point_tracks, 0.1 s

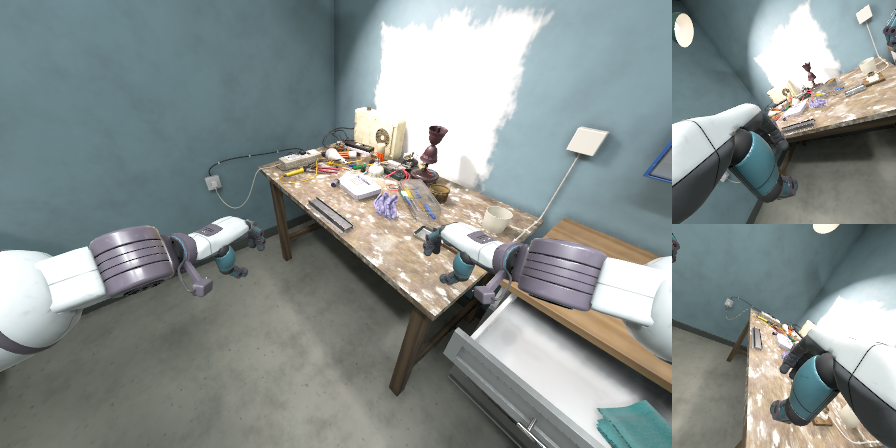R 242 92 595, -10 53 84, -25 -83 49, 50, tips 21 23 153, 30 93 155, 6 93 155. L -206 79 601, 13 52 84, -33 82 -46, 50, tips 21 -23 153, 30 -93 155, 5 -94 154. Base. Head 0 37. Camera 1403, 0 -80 -60
0: (465.0, 237.8, 0.494)
1: (444.6, 276.0, 0.578)
2: (431.3, 249.0, 0.612)
3: (0.021, 0.023, 0.153)
4: (0.030, 0.093, 0.155)
5: (0.006, 0.093, 0.155)
10: (223.1, 231.2, 0.500)
11: (241.1, 269.6, 0.585)
12: (255.5, 243.6, 0.617)
13: (0.021, -0.023, 0.153)
14: (0.030, -0.093, 0.155)
15: (0.005, -0.094, 0.154)
base: (0.000, 0.000, 0.000)
head: (0.000, 0.648)

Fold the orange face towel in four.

0: (465.2, 238.0, 0.493)
1: (444.7, 276.0, 0.578)
2: (431.4, 249.0, 0.612)
10: (223.2, 231.3, 0.500)
11: (241.2, 269.6, 0.585)
12: (255.5, 243.7, 0.617)
base: (-0.008, 0.004, 0.126)
